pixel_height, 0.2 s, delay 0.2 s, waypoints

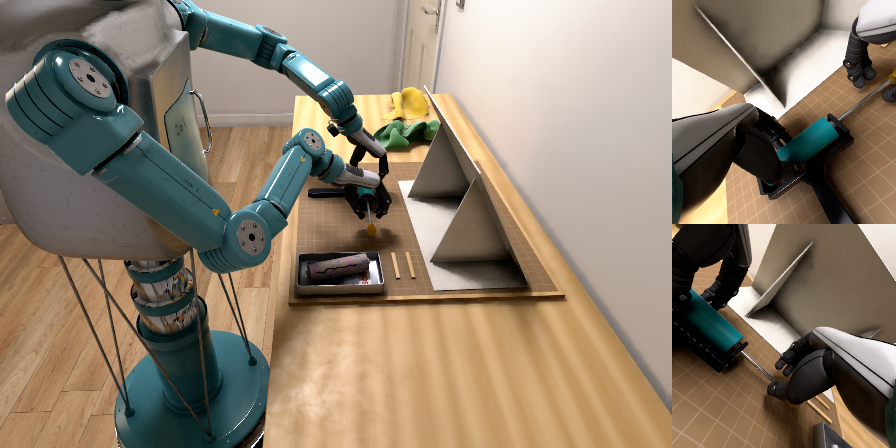R 77 585 847, 22 98 -1, 97 -21 6, 23, tips 15 28 125, 22 66 126, 4 66 126. L 77 591 998, -13 98 -12, -99 -13 -1, 29, tips 15 -24 124, 22 -67 125, 3 -68 125. Camera 638, 0 59 81, 100 0 0

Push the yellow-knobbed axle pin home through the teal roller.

R363225058508501501505t500497500i499503500m500502500 L365181043501500501486t500479494i499513496m500507498
